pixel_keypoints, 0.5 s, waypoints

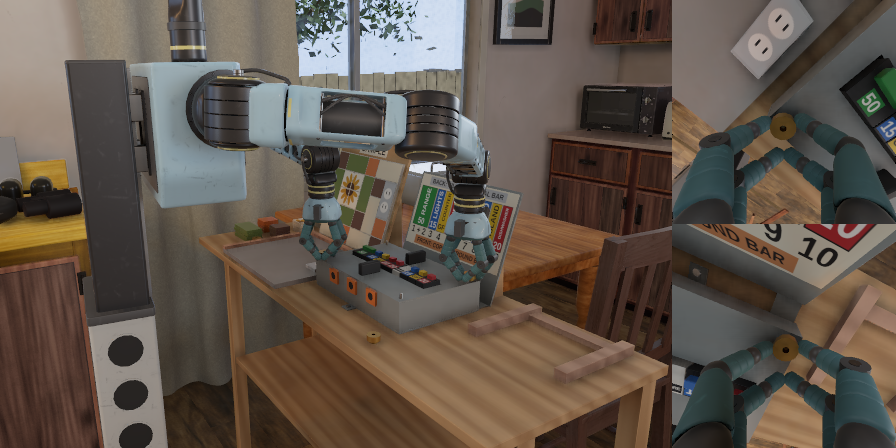R 264 102 1196, 1 97 26, 81 14 -56, 23, tips 18 -18 130, 19 21 131, -19 8 127, -19 -6 126. L -29 67 1348, 2 96 26, 98 4 -22, 21, tips 22 18 131, 19 -20 131, -19 -7 127, -19 7 127. Base. Camera 497, -2 -96 -26

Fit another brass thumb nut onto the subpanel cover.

R631488499617571500639577497t500496501i500502500m500511503r500488503 L485466498497544497475542499t497506500i500496500m500484503r500516503 B500500500
